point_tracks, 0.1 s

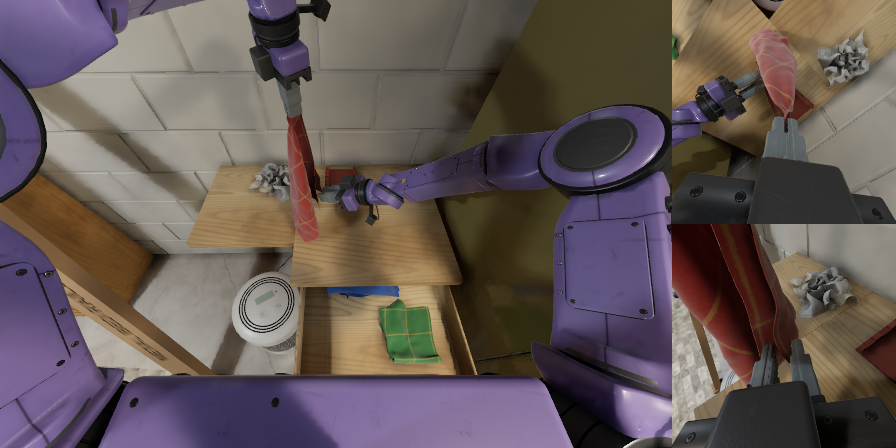R -31 -89 670, -79 -5 61, 45 -72 52, 18. L -86 -231 447, 0 40 92, -57 -75 33, 2. Base. Head 0 54. Camera 1530, 0 -58 -81
0: (358.9, 191.7, 0.597)
1: (321.4, 197.3, 0.660)
2: (327.5, 189.0, 0.679)
10: (278.0, 37.3, 0.337)
11: (289.2, 103.9, 0.450)
12: (294.9, 110.3, 0.443)
base: (0.000, 0.000, 0.000)
head: (-0.001, 0.949)

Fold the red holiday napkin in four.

0: (359.6, 191.2, 0.599)
1: (322.4, 196.4, 0.662)
2: (327.9, 188.8, 0.681)
10: (278.0, 37.2, 0.337)
11: (289.5, 104.1, 0.450)
12: (294.7, 110.0, 0.443)
base: (0.000, 0.000, 0.001)
head: (-0.001, 0.946)
